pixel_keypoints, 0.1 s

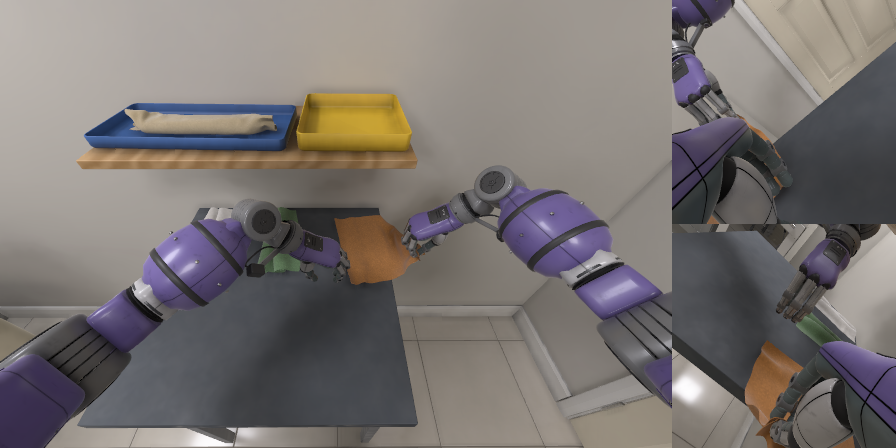R 198 65 622, 0 61 79, -100 0 0, 0, tips 16 43 123, 21 56 126, 4 54 124, -13 51 122. L -24 120 587, 5 62 78, -100 5 2, 34, tips 15 -22 124, 21 -71 125, 4 -71 125, -13 -72 122. Base. Head 0 45. Camera 560, 0 -71 -70

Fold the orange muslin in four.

R596492500t501509497i499491497m500498499r500500500 L499529531488576522513573525t500500500i500500500m500500500r500500500 B500500500
